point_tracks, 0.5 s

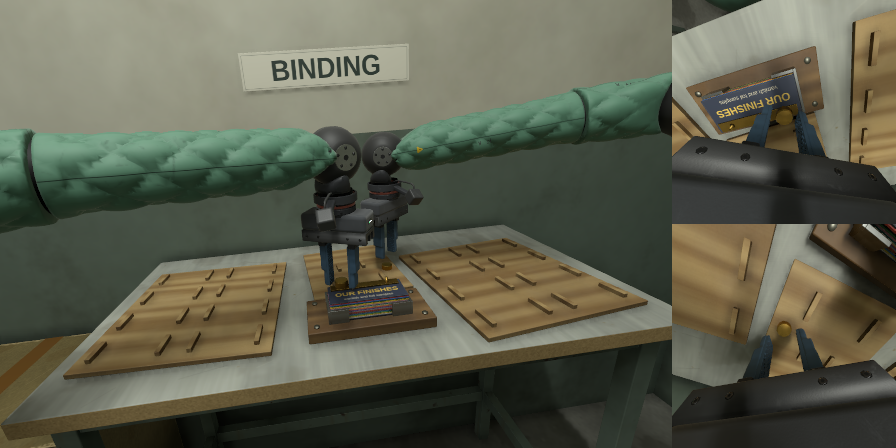R 112 56 704, 8 95 31, -68 27 -68, 34. L 9 94 548, 7 95 30, -92 -6 39, 34. Camera 331, -7 -95 -30
0: (383.6, 195.7, 0.668)
1: (392.0, 244.5, 0.723)
2: (378.0, 252.5, 0.686)
10: (335.5, 210.5, 0.512)
11: (326.2, 275.4, 0.558)
12: (354.9, 279.2, 0.537)

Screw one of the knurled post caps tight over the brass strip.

0: (383.5, 195.7, 0.668)
1: (392.0, 244.4, 0.723)
2: (377.9, 252.4, 0.686)
10: (335.1, 210.6, 0.512)
11: (328.5, 283.1, 0.532)
12: (351.1, 271.9, 0.565)
